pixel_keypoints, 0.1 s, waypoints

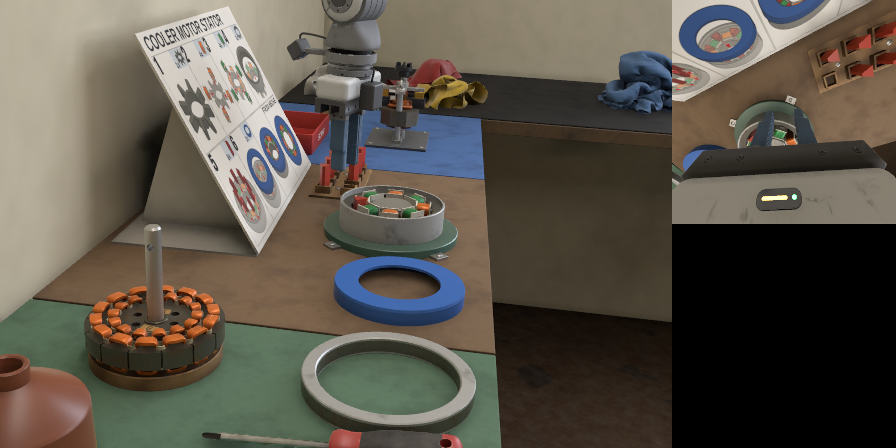R 13 -93 1112, -5 94 35, 46 -29 84, 29. Camera 382, 5 -94 -34

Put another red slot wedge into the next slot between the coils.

R510273515491399521518394508
